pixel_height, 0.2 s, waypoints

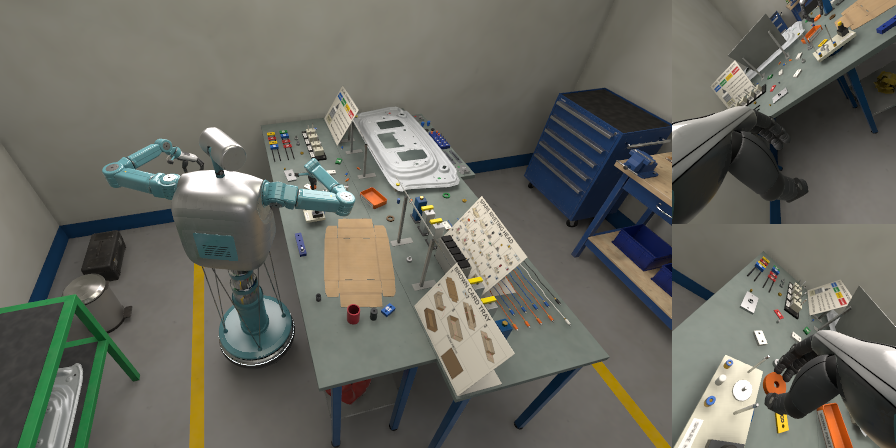R -123 1270 1649, 0 100 -1, 5 1 100, 28, tips 15 24 124, 24 68 125, 6 66 125. L -783 1219 1705, 1 100 1, -85 1 -53, 56, tips 15 -12 124, 24 -82 125, 7 -83 125. Base. Camera 1466, 0 69 73, 100 0 0

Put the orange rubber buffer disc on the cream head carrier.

R313186181500534500486t500505500i500497499m500497499 L194171247499499500499t500500500i500500500m500500500 B499500500
